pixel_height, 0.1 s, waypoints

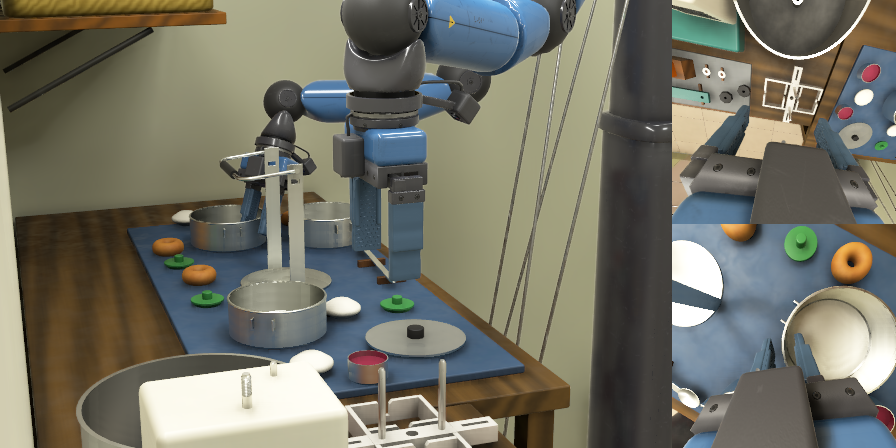R -143 472 1766, -23 91 -35, -84 0 55, 31. L 42 288 979, 0 100 0, -30 0 95, 94. Base. Camera 523, 0 26 97, 100 1 0

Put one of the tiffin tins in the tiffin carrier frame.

R255226051500499500469 L384251235 B500500501
